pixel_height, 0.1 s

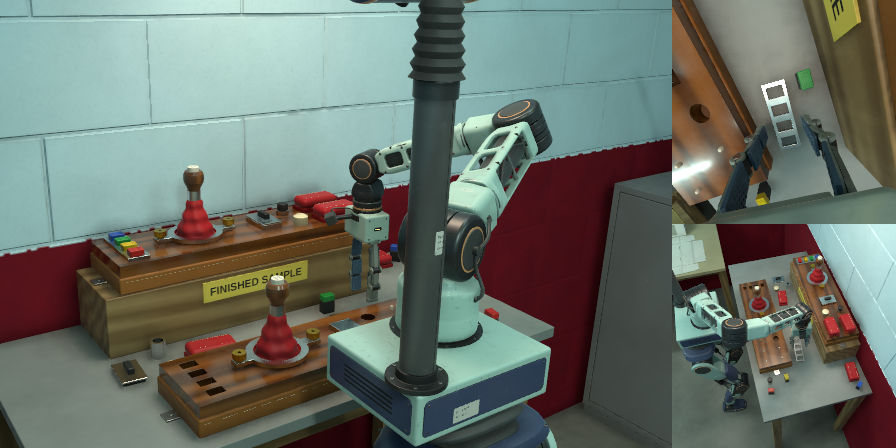R 81 679 1587, 0 100 0, -47 0 88, 61. Base. Camera 751, 1 32 95, 100 -3 0

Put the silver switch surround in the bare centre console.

R363287068500500500500 B500500500
